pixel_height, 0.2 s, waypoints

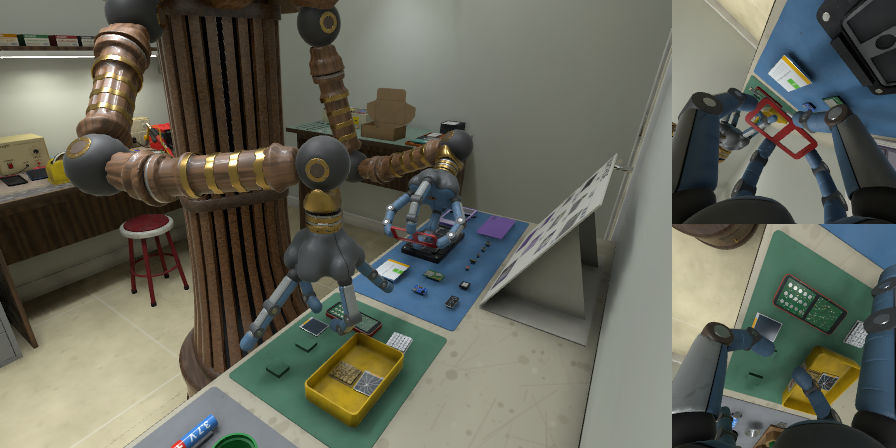R -15 438 561, 1 100 -2, 56 -2 -83, 41, tips 0 -30 163, 144 0 159, 0 30 163, -146 0 158. L 184 385 798, -45 57 -69, 38 82 43, 41, tips 0 30 178, 62 0 178, 0 -31 178, -61 0 178. Camera 484, 0 41 91, 100 -1 0

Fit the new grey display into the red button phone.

R313307046502462502501t500500500i502500499m500499500r501500500 L415234099500500500486t502473484i447499477m500544471r552499477
